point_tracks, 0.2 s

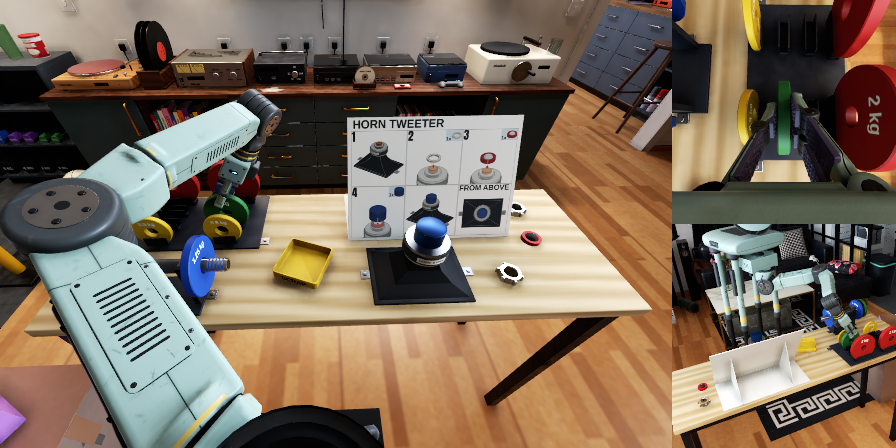R -282 -65 707, -53 62 58, -4 -70 71, 16. Base. Camera 1352, 0 -72 -70
0: (236.5, 160.5, 0.638)
1: (218.8, 201.5, 0.695)
2: (222.3, 192.3, 0.720)
base: (0.000, 0.000, 0.000)

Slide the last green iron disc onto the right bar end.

0: (232.5, 145.8, 0.613)
1: (215.3, 187.6, 0.675)
2: (217.5, 182.5, 0.690)
